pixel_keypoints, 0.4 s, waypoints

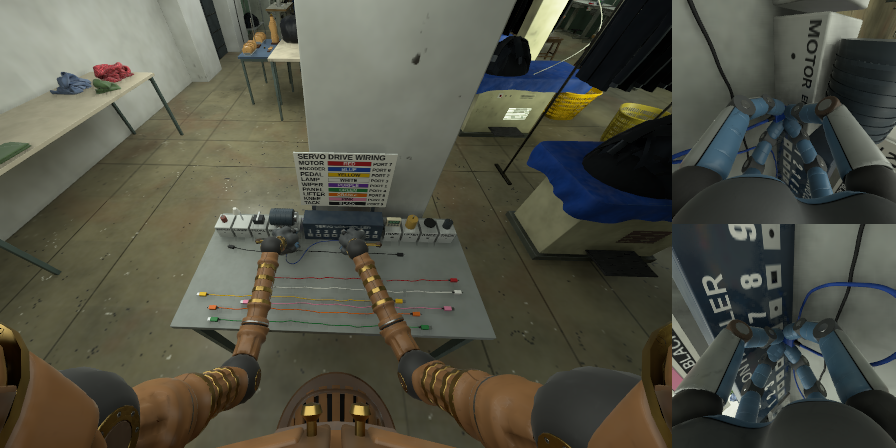R 74 74 1134, -2 -8 100, -74 68 4, 11, tips 0 -14 174, 17 -5 176, -4 17 176, -11 0 172. L -223 66 1143, 6 -8 100, -70 -71 -1, 11, tips 0 14 174, 17 5 176, -4 -17 177, -11 0 173. Base. Head 0 50. Camera 973, 0 -64 -77

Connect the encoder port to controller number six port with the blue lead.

R516529502515519501513522501t500502499i489505494m504488494r504500498 L448525503453516502456519502t500497499i487495493m504513493r505500497 B500500500 E502501
